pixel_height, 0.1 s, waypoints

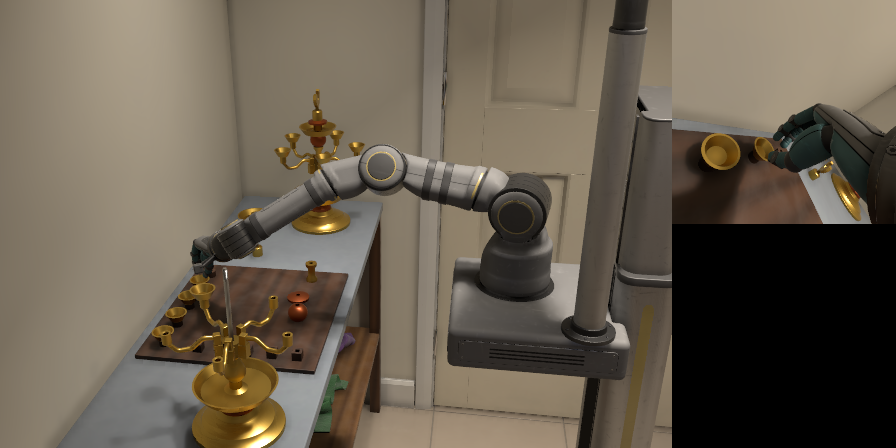R -308 778 1482, -21 93 31, -51 -37 78, 14, tips 12 26 104, 20 52 105, 5 52 105. Base. Camera 857, -1 42 91, 100 2 0

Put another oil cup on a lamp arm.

R202273065514500509501t500500500m500500501 B500500500
